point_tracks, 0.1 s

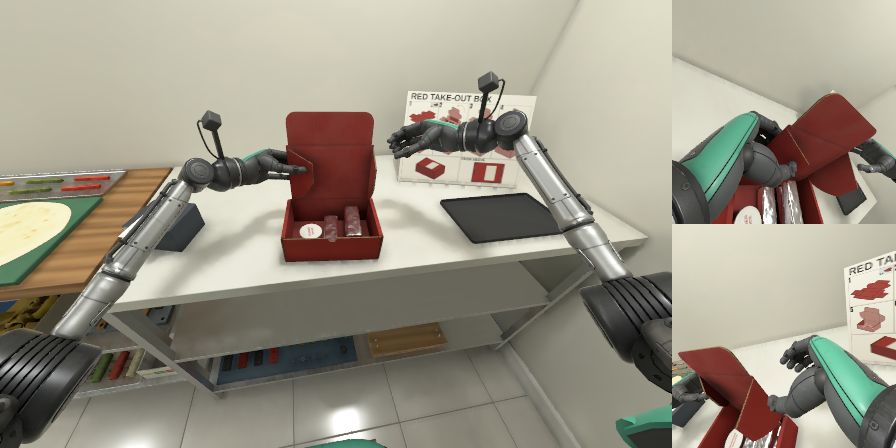R 146 -185 557, -89 36 29, -4 -69 72, 51, tips 15 13 124, 21 79 125, 4 79 125, -12 80 122, -27 82 109. L -85 -138 555, 96 12 24, 13 58 -80, 25, tips 15 -27 124, 21 -67 126, 4 -67 125, -13 -68 121, -28 -69 109. Base. Head -8 35. Camera 445, 2 -75 -66
0: (446.5, 122.1, 0.522)
1: (399.0, 153.4, 0.532)
2: (392.1, 140.0, 0.583)
3: (0.015, 0.013, 0.124)
4: (0.021, 0.079, 0.125)
5: (0.004, 0.079, 0.125)
6: (-0.012, 0.080, 0.122)
7: (-0.027, 0.082, 0.109)
10: (247.1, 156.0, 0.526)
11: (299.9, 169.3, 0.537)
12: (299.7, 162.2, 0.573)
13: (0.015, -0.027, 0.124)
14: (0.021, -0.067, 0.126)
15: (0.004, -0.067, 0.125)
16: (-0.013, -0.068, 0.121)
17: (-0.028, -0.069, 0.109)
base: (0.000, 0.000, 0.000)
head: (-0.147, 0.605)

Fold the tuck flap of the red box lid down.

0: (444.7, 91.6, 0.490)
1: (398.4, 136.3, 0.528)
2: (393.3, 122.2, 0.575)
10: (247.1, 156.1, 0.526)
11: (299.9, 169.3, 0.537)
12: (299.7, 162.3, 0.573)
13: (0.016, -0.027, 0.124)
